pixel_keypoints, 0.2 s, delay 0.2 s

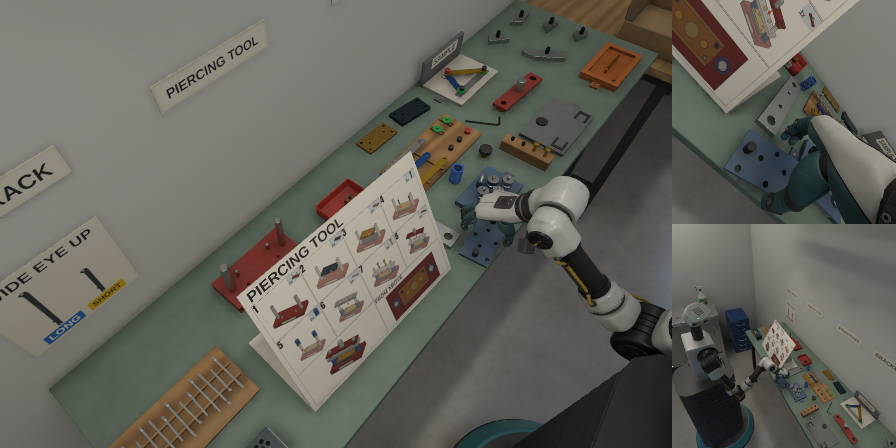R 334 19 1051, 11 48 87, -83 -43 35, 79, tips 15 0 124, 23 94 125, 6 94 125, -10 40 66, -21 39 59. Base. Camera 917, -2 -58 -82

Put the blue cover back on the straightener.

R656478519666533519628506516t500503500i500496500m500497500r500500500l500500500 B500500500
